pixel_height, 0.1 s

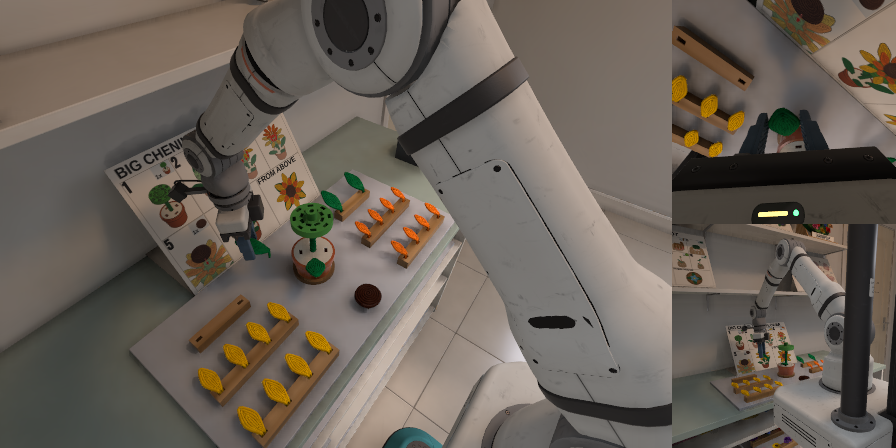R -161 519 452, 9 100 0, -10 0 100, 39. Base. Camera 644, 1 71 70, 100 -2 0

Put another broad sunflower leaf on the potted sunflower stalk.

R259236128501497500461 B500500500
